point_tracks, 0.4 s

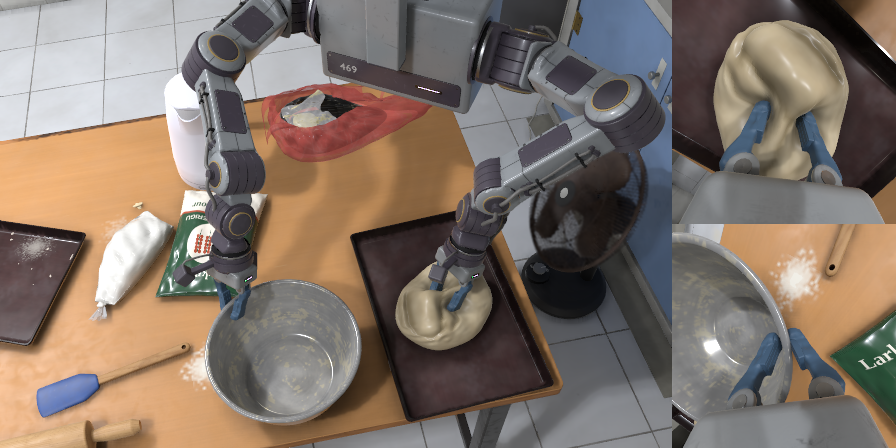R -172 141 1163, -5 87 49, -79 -34 51, 6. L 192 124 1217, -21 78 59, -58 -58 57, 29. Base. Camera 1108, -6 -60 -80
0: (230.1, 246.3, 1.105)
1: (237.2, 310.9, 1.157)
2: (226.0, 304.7, 1.170)
10: (467.0, 241.3, 1.146)
11: (435.7, 285.0, 1.231)
12: (454.6, 303.2, 1.203)
base: (0.000, 0.000, 0.000)

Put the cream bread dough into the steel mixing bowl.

0: (230.4, 246.3, 1.104)
1: (235.6, 309.9, 1.159)
2: (227.0, 305.0, 1.169)
10: (466.8, 240.3, 1.144)
11: (438.1, 286.3, 1.225)
12: (452.7, 300.3, 1.204)
